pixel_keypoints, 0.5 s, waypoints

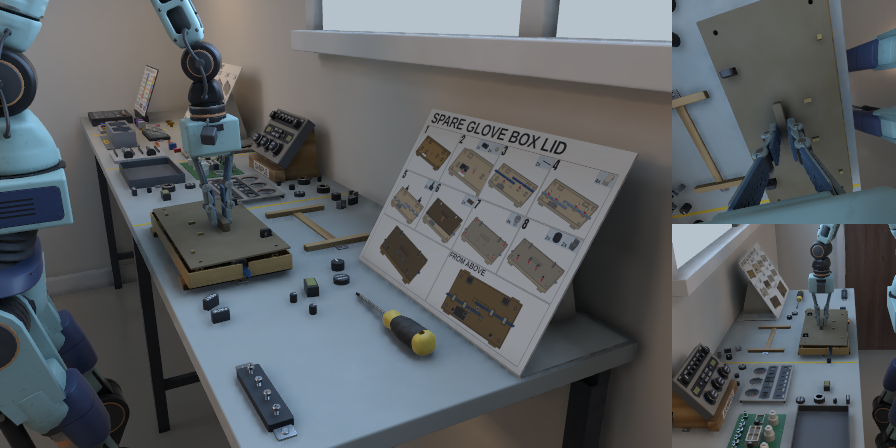R -221 -19 1123, 4 94 35, -90 19 -40, 13. Base. Camera 422, -1 -94 -33

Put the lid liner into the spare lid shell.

R375397502388487500377491504 B500500500
